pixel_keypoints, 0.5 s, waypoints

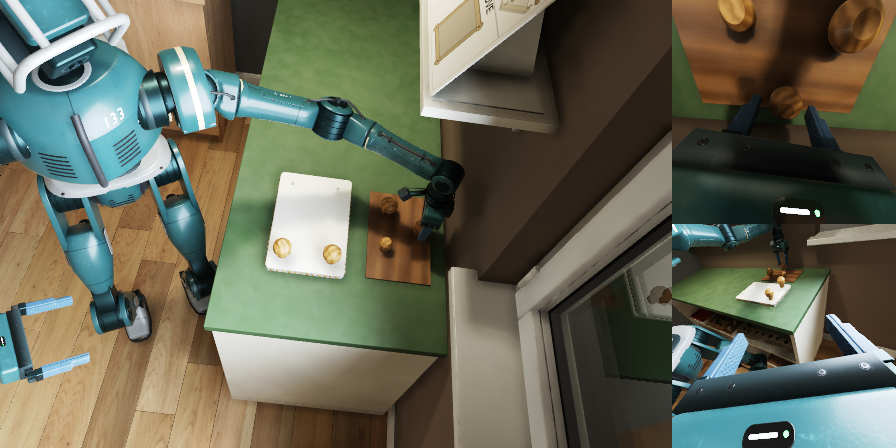R -474 191 916, 80 -17 58, 48 77 -43, 110. L 232 3 1325, -10 52 85, 23 -82 53, 62. Base. Camera 1165, 11 -51 -85

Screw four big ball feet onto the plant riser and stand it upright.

R160687500 L597471519586489517582526518 B500500500
